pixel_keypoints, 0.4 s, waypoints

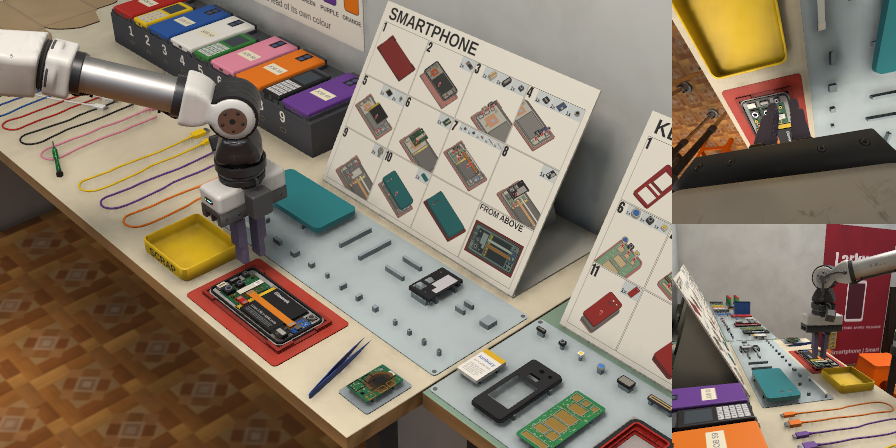R -120 36 1574, 5 83 56, 77 -39 51, 17. Camera 949, -5 -83 -56

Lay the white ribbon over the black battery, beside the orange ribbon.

R392366564391478562411464561
